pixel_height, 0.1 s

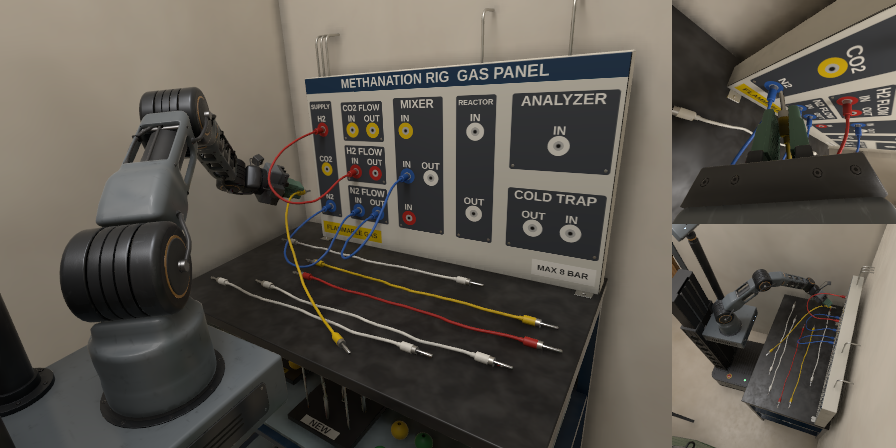R -140 307 1115, 78 41 48, 51 -86 -8, 14. Base. Camera 485, -3 35 94, 100 10 0

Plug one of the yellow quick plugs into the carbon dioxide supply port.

R299181198504510486486 B500500500
